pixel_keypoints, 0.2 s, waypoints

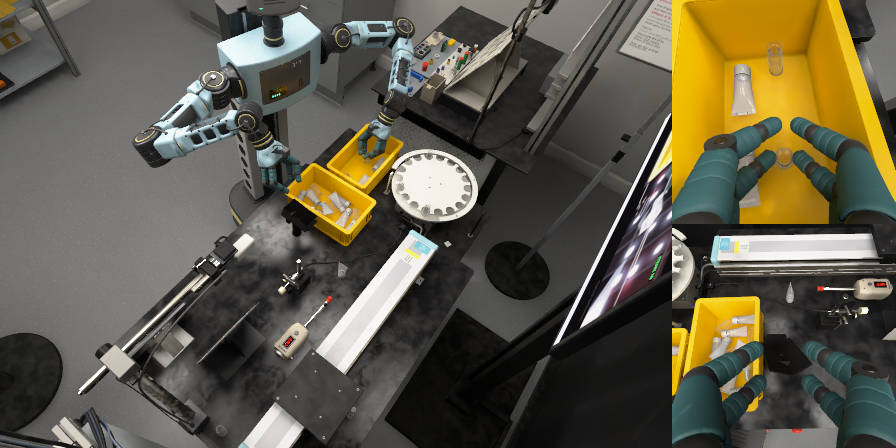R -140 -117 1297, 41 75 53, -61 65 -45, 36, tips 19 -26 131, 19 26 131, -19 26 131, -19 -26 131. L 114 -262 1672, -44 77 46, -72 -61 33, 7, tips 19 13 131, 19 -10 131, -19 -15 131, -19 16 131. Base. Camera 2110, 5 -53 -85

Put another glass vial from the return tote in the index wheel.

R431387500458429501444448498t500500500i500500500m500500500r500500500 L545352500528392499531396501t500496501i500506500m500499500r500501500
